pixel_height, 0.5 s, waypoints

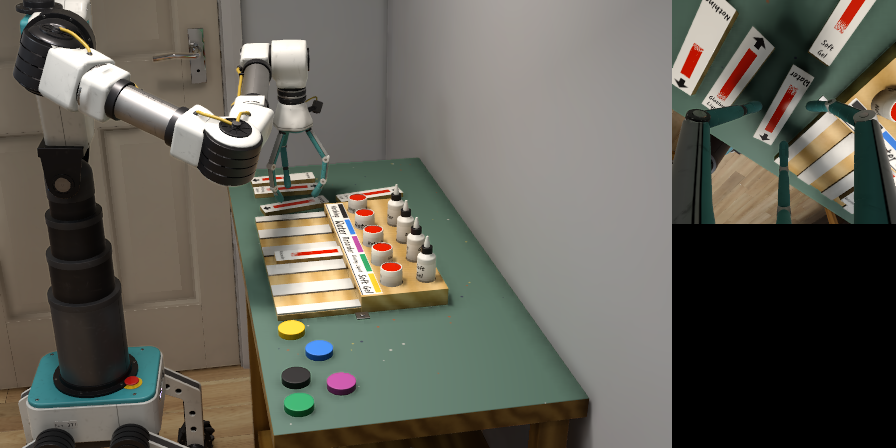R -97 797 1847, 0 100 -1, 36 0 -93, 74, tips 0 -44 200, 38 22 200, -38 22 199. Base. Camera 842, 0 43 90, 100 1 0

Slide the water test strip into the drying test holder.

R294204013500500500501t500500500i500500500m500500500 B500500500
